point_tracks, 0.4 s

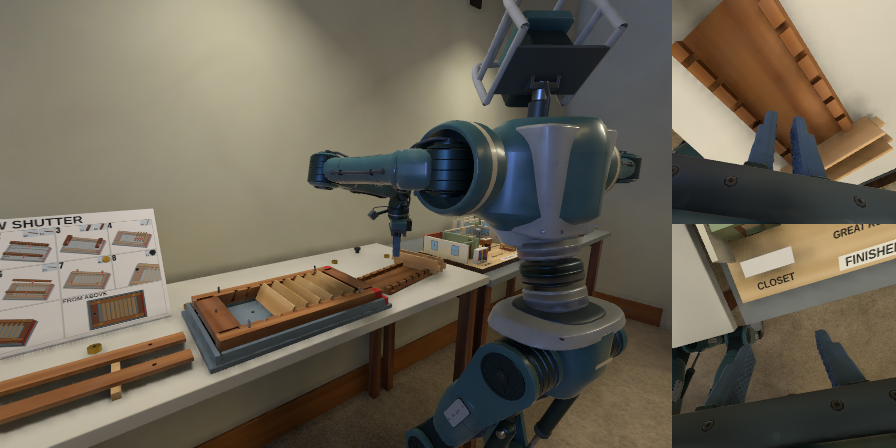R 621 10 1151, 0 98 19, 84 -11 53, 63. L 202 93 1051, 1 95 30, 9 -30 95, 16. Base. Camera 388, 0 -98 -19
0: (506.6, 193.1, 1.128)
1: (496.9, 226.9, 1.129)
2: (509.4, 224.4, 1.173)
10: (396.7, 216.3, 1.015)
11: (394.6, 248.4, 1.068)
12: (395.6, 252.5, 1.034)
base: (0.000, 0.000, 0.000)

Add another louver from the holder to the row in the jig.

0: (506.7, 193.2, 1.128)
1: (496.9, 227.0, 1.129)
2: (509.4, 224.5, 1.173)
10: (410.6, 212.4, 1.085)
11: (411.2, 244.2, 1.126)
12: (407.6, 246.8, 1.097)
